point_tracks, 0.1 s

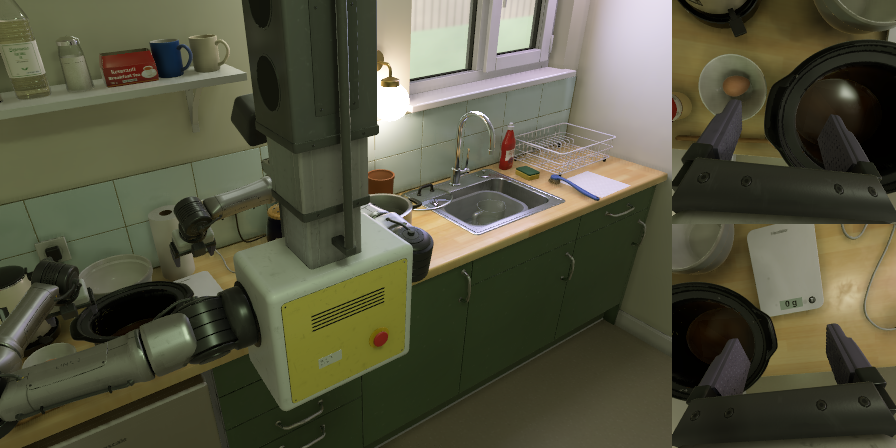R -388 81 1344, -22 58 79, 84 -30 46, 83. L -654 217 1228, -21 56 80, 87 -26 41, 83. Base. Camera 1116, -4 -88 -48
0: (192.1, 227.5, 1.250)
1: (173.5, 258.9, 1.321)
2: (210.3, 246.5, 1.368)
10: (60.4, 288.5, 1.132)
11: (93.9, 303.7, 1.249)
12: (48.6, 317.6, 1.206)
base: (0.000, 0.000, 0.000)

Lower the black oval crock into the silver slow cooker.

0: (182.6, 246.4, 1.247)
1: (165.1, 275.7, 1.321)
2: (202.8, 264.0, 1.364)
10: (61.2, 290.6, 1.135)
11: (94.6, 305.5, 1.252)
12: (49.5, 319.6, 1.210)
